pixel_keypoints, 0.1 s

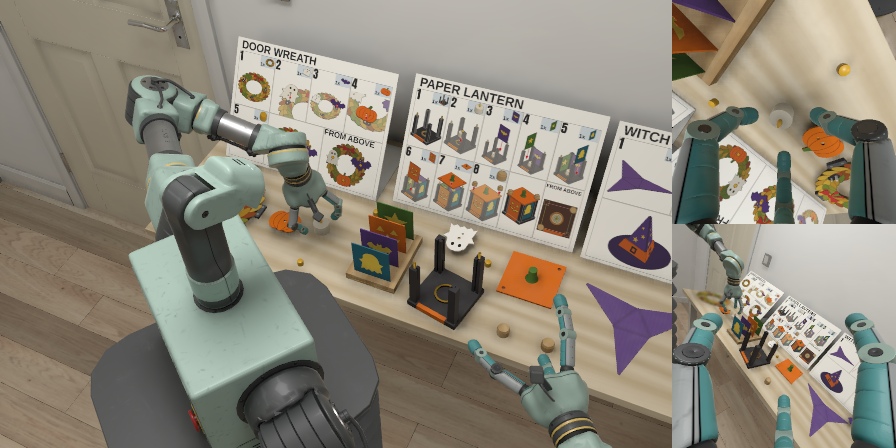R 289 173 1160, -20 -67 72, 98 -15 13, 142, tips 0 -82 147, 71 41 147, -71 41 147. L -45 -20 1693, 21 53 82, -59 74 -32, 66, tips 0 41 147, 36 -21 147, -36 -20 147. Base. Camera 1312, -8 -67 -74

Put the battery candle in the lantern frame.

R720767500638682500738655500 L464434504465502505494460501t500500500i500500500m500500500 B500500500
